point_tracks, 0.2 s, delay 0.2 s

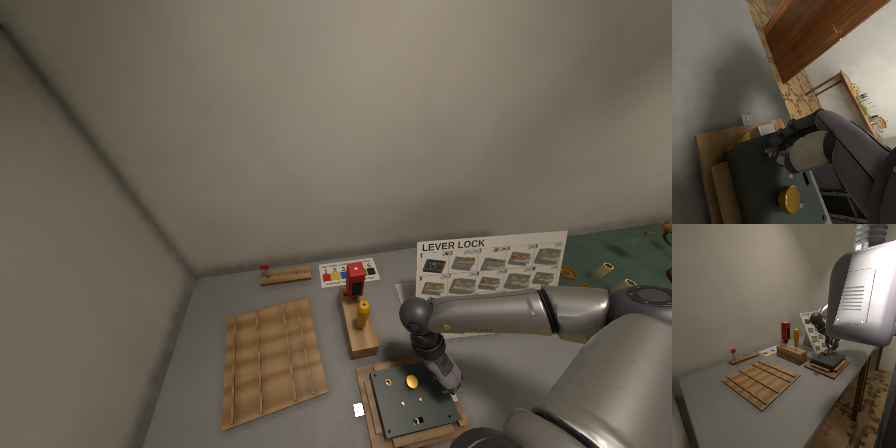R 236 356 521, 0 73 68, 65 52 -56, 3, tips 13 32 104, 20 47 105, 5 46 104, -8 35 51. Base. Camera 1512, 0 -73 -68
0: (455.1, 360.0, 0.439)
1: (432.0, 371.8, 0.527)
2: (440.8, 380.6, 0.515)
3: (0.013, 0.032, 0.104)
4: (0.020, 0.047, 0.105)
5: (0.005, 0.046, 0.104)
6: (-0.008, 0.035, 0.051)
base: (0.000, 0.000, 0.000)

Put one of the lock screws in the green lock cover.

0: (454.3, 359.4, 0.440)
1: (431.8, 371.7, 0.528)
2: (439.6, 379.5, 0.517)
3: (0.013, 0.034, 0.103)
4: (0.020, 0.046, 0.104)
5: (0.005, 0.045, 0.104)
